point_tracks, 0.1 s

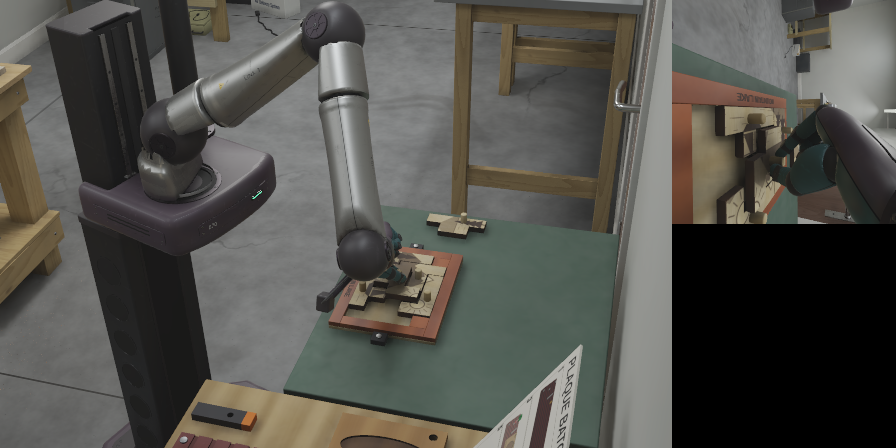R 103 82 1558, 59 42 69, -44 -54 72, 1, tips 15 34 124, 16 56 126, 7 44 67, -10 41 60, -21 40 54. Base. Camera 982, -5 -83 -55
0: (354.5, 242.6, 1.475)
1: (398.3, 274.8, 1.550)
2: (392.2, 267.6, 1.565)
3: (0.015, 0.034, 0.124)
4: (0.016, 0.056, 0.126)
5: (0.007, 0.044, 0.067)
6: (-0.010, 0.041, 0.060)
7: (-0.021, 0.040, 0.054)
base: (0.000, 0.000, 0.000)

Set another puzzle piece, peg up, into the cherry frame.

0: (354.6, 246.2, 1.480)
1: (398.2, 277.9, 1.555)
2: (392.4, 271.1, 1.570)
3: (0.016, 0.041, 0.123)
4: (0.017, 0.049, 0.124)
